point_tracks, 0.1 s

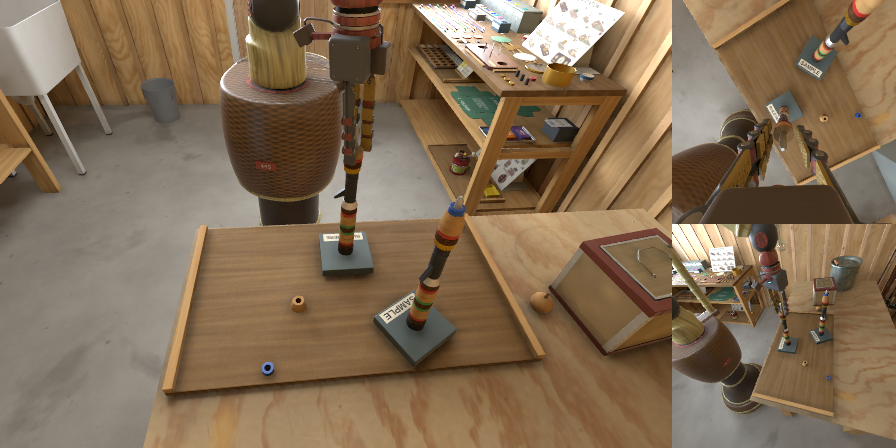R 32 -133 607, 2 73 68, -35 64 -68, 39. Camera 622, 4 -72 -69
0: (354.9, 72.5, 0.526)
1: (358.9, 136.4, 0.627)
2: (348.1, 153.3, 0.587)

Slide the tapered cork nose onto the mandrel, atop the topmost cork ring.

0: (354.9, 72.2, 0.526)
1: (359.2, 135.8, 0.628)
2: (347.8, 153.6, 0.586)
